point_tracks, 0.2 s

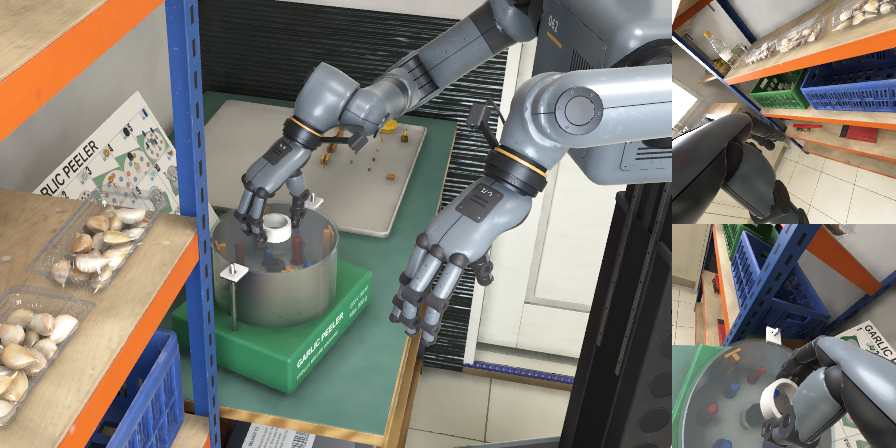R -93 3 1386, -2 83 55, -83 30 -48, 46, tips 18 14 124, 26 76 125, 6 77 124, -14 43 57. L 117 76 949, -3 84 55, 77 -33 55, 96, tips 17 13 122, 29 -106 123, 6 -107 125, -18 -107 121. Base. Camera 958, 3 -84 -54
0: (273.2, 157.1, 1.320)
1: (292.6, 218.7, 1.402)
2: (256.1, 231.4, 1.370)
3: (0.018, 0.014, 0.124)
4: (0.026, 0.076, 0.125)
5: (0.006, 0.077, 0.124)
6: (-0.014, 0.043, 0.057)
10: (457.4, 198.1, 0.883)
11: (482.9, 274.8, 0.981)
12: (406.0, 316.0, 0.917)
13: (0.017, 0.013, 0.122)
14: (0.029, -0.106, 0.123)
15: (0.006, -0.107, 0.125)
16: (-0.018, -0.107, 0.121)
base: (0.000, 0.000, 0.000)

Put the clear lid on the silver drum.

0: (273.1, 157.3, 1.320)
1: (296.0, 217.7, 1.405)
2: (252.6, 232.8, 1.368)
3: (0.018, 0.007, 0.124)
4: (0.027, 0.085, 0.125)
5: (0.006, 0.086, 0.124)
6: (-0.014, 0.042, 0.061)
10: (457.3, 198.0, 0.883)
11: (483.0, 274.7, 0.981)
12: (405.9, 315.8, 0.917)
